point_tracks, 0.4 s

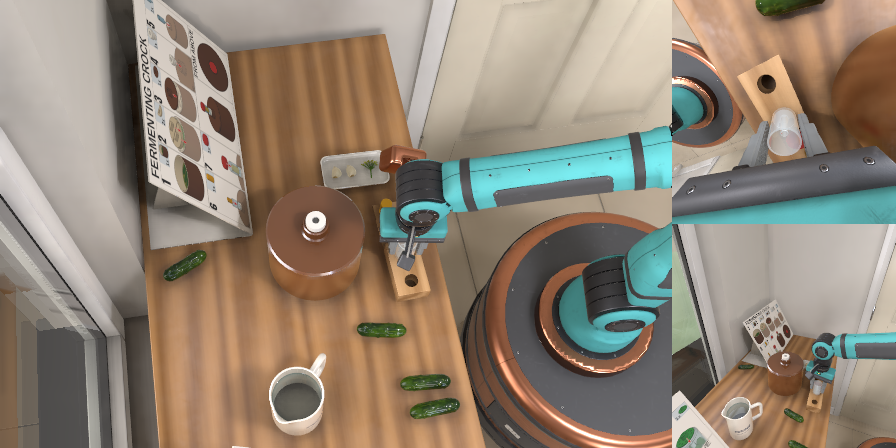R 128 42 1486, -4 42 91, -100 -1 -4, 39. Camera 2224, 4 -42 -91
0: (413.5, 218.3, 1.377)
1: (421.3, 246.5, 1.487)
2: (389.0, 246.0, 1.485)

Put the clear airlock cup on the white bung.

0: (414.1, 215.7, 1.369)
1: (417.0, 244.1, 1.478)
2: (394.0, 243.8, 1.477)
